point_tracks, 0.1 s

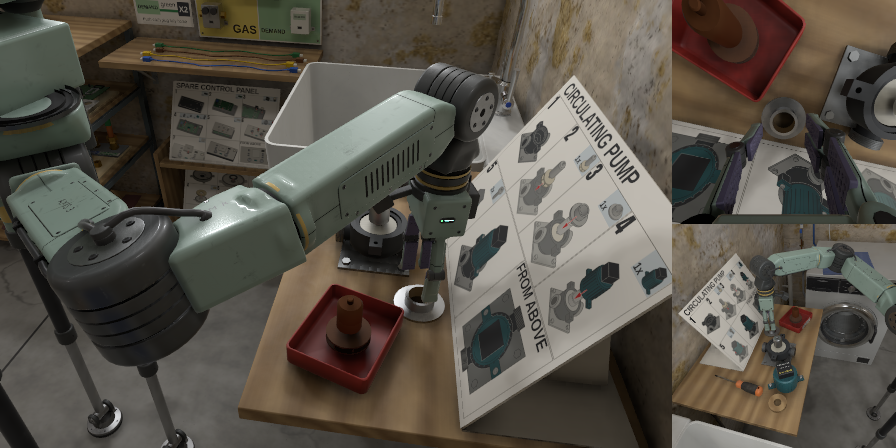R 119 67 673, -3 80 60, -12 -60 79, 54. Base. Camera 511, 2 -80 -60
0: (436.0, 199.2, 0.601)
1: (430.4, 291.8, 0.644)
2: (416.2, 254.9, 0.702)
base: (0.000, 0.000, 0.000)

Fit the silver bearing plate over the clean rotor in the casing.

0: (433.5, 215.2, 0.615)
1: (428.1, 304.4, 0.658)
2: (414.6, 267.9, 0.716)
